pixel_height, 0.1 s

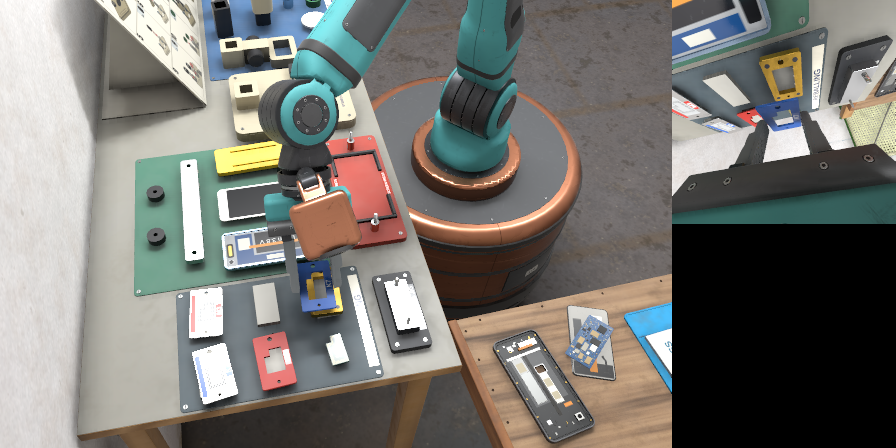R -25 701 463, 9 80 -59, 99 0 16, 45. Camera 772, 0 78 62, 100 0 0

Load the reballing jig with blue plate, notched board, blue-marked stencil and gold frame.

R368280074500497500495
